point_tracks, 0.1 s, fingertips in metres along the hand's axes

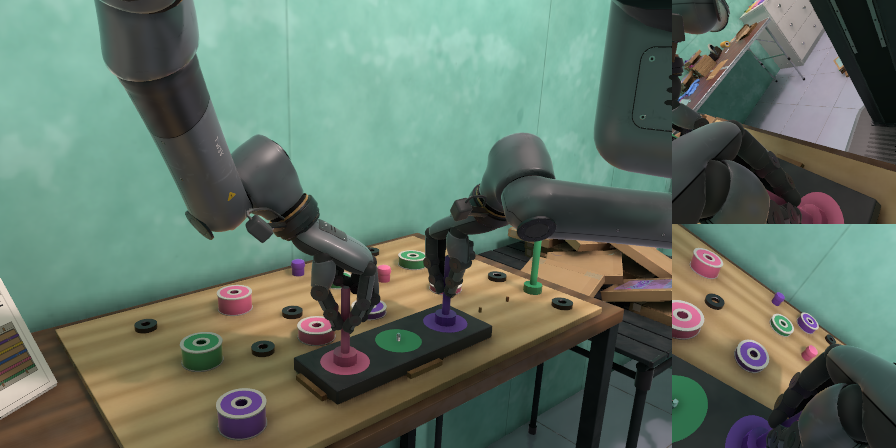R 164 91 866, 0 95 30, -47 -27 84, 0, tips 17 39 123, 24 54 123, 6 57 124, -13 42 57. L 11 124 758, 0 95 33, -100 2 -7, 0, tips 17 -38 123, 24 -52 124, 6 -57 125, -14 -42 56. Camera 447, 0 -95 -31
0: (451.2, 206.1, 0.829)
1: (450.5, 286.8, 0.857)
2: (441.9, 281.9, 0.874)
3 thumb: (0.017, 0.039, 0.123)
4 index: (0.024, 0.054, 0.123)
5 middle: (0.006, 0.057, 0.124)
6 ring: (-0.013, 0.042, 0.057)
10: (344.3, 231.4, 0.719)
11: (335.7, 319.0, 0.757)
12: (351.1, 318.5, 0.759)
13 thumb: (0.017, -0.038, 0.123)
14 index: (0.024, -0.052, 0.124)
15 middle: (0.006, -0.057, 0.125)
16 ring: (-0.014, -0.042, 0.056)

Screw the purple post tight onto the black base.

0: (449.5, 205.2, 0.834)
1: (446.1, 285.6, 0.861)
2: (444.0, 280.2, 0.880)
3 thumb: (0.020, 0.069, 0.109)
4 index: (0.023, 0.046, 0.119)
5 middle: (0.006, 0.043, 0.117)
6 ring: (-0.013, 0.041, 0.057)
10: (344.7, 230.8, 0.721)
11: (336.0, 318.3, 0.759)
12: (351.5, 318.6, 0.758)
13 thumb: (0.017, -0.037, 0.123)
14 index: (0.024, -0.053, 0.124)
16 ring: (-0.013, -0.042, 0.057)
